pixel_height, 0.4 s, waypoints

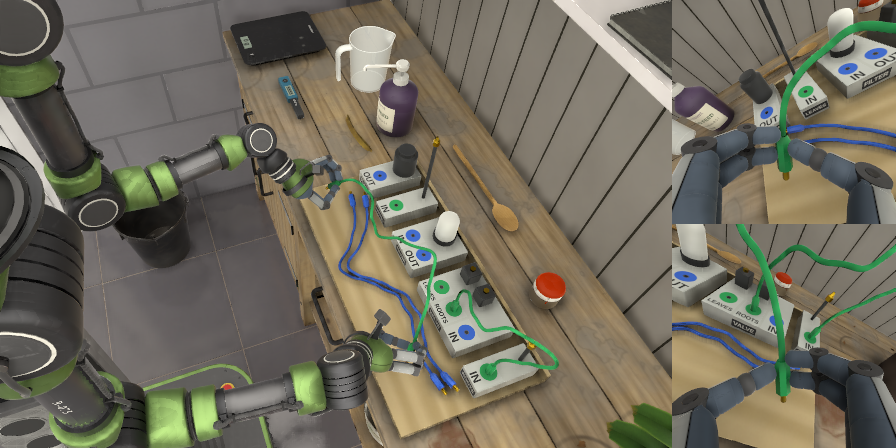R 167 966 401, 81 51 28, 54 -47 -70, 9, tips 0 -15 129, 12 10 131, -12 11 131. L 23 966 812, 80 51 32, 3 49 -87, 7, tips 0 12 129, 12 -12 130, -12 -12 131. Base. Camera 1099, 1 81 58, 100 -2 0

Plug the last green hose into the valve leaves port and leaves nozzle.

R435317148554512473491t500505498i500496498m500496498 L364177147475487443493t500496498i500503498m500505498 B500500500
